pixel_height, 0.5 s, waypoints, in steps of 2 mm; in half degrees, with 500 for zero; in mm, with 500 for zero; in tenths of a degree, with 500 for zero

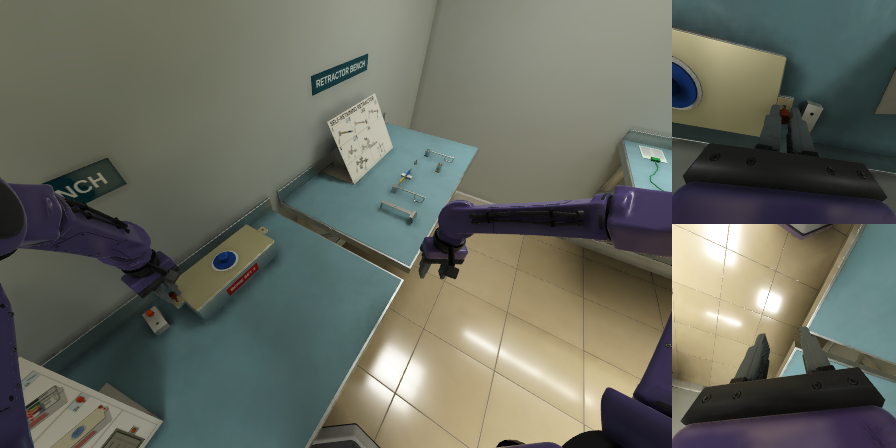R 265 586 383, 0 100 0, -100 0 4, 44. L -440 606 328, 1 100 -1, -53 0 -85, 14. Base. Camera 1538, 0 72 70, 100 0 0

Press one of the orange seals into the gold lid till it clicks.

R431271476500500500500 L172295460499500499486 B500500500
